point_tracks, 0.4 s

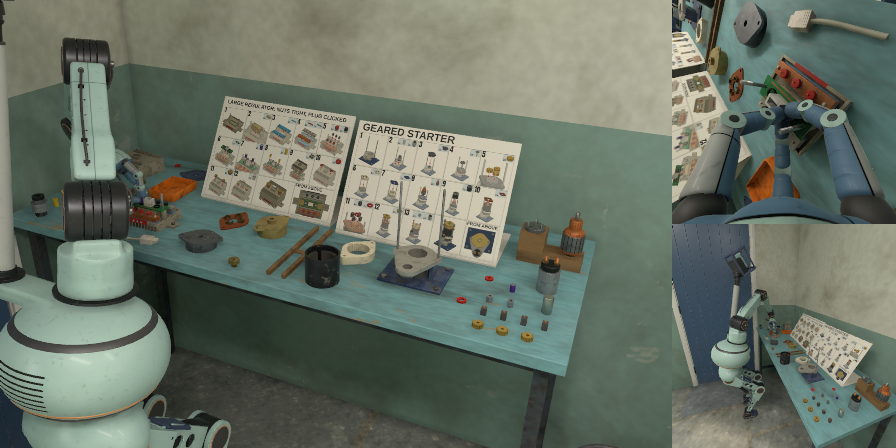R -521 -74 1761, 65 76 -2, -60 54 59, 5, tips 0 -8 143, 12 3 145, -11 3 145. Base. Camera 783, 1 -90 -44
0: (110.6, 161.4, 1.764)
1: (141.6, 192.7, 1.754)
2: (137.6, 198.0, 1.769)
3: (0.000, -0.008, 0.143)
4: (0.012, 0.003, 0.145)
5: (-0.011, 0.003, 0.145)
base: (0.000, 0.000, 0.000)

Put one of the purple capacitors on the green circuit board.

0: (110.8, 161.8, 1.765)
1: (142.6, 192.0, 1.751)
2: (137.0, 199.5, 1.772)
3: (0.000, -0.014, 0.144)
4: (0.016, 0.006, 0.145)
5: (-0.015, 0.005, 0.145)
